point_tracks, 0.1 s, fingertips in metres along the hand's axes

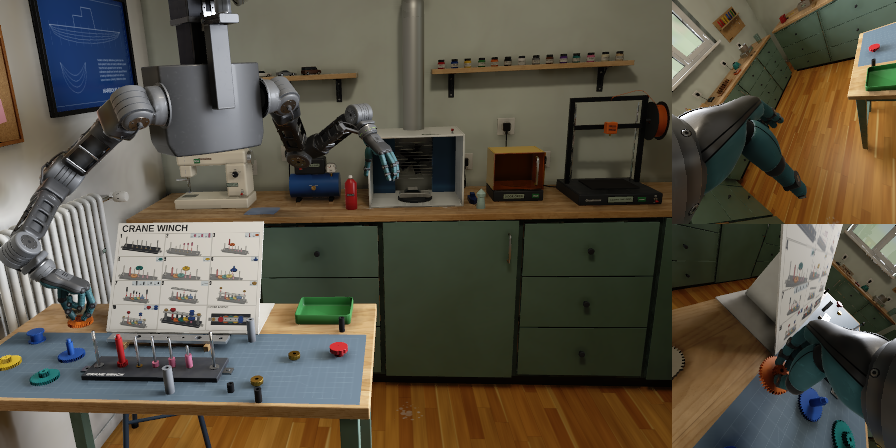R -678 240 1430, 4 96 28, 99 -8 13, 12, tips 15 33 124, 24 60 125, 7 60 125, -10 42 57. L 140 -163 1806, 4 96 28, -63 -19 76, 96, tips 15 12 123, 21 -106 124, 4 -106 125, -13 -107 122. Base. Camera 660, -5 -96 -28
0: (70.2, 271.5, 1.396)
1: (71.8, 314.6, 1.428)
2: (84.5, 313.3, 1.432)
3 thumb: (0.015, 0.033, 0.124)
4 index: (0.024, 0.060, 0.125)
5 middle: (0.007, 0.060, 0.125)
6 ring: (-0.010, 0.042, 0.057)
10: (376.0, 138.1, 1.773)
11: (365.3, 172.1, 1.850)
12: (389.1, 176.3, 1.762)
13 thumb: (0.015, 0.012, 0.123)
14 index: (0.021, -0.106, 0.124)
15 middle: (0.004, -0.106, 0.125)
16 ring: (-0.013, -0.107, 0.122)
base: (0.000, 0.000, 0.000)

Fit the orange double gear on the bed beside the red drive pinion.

0: (75.7, 269.8, 1.368)
1: (79.5, 313.9, 1.398)
2: (87.9, 312.6, 1.404)
3 thumb: (0.016, 0.040, 0.122)
4 index: (0.023, 0.056, 0.124)
5 middle: (0.006, 0.056, 0.124)
6 ring: (-0.010, 0.042, 0.056)
10: (376.1, 138.0, 1.773)
11: (365.3, 172.1, 1.850)
12: (389.1, 176.3, 1.762)
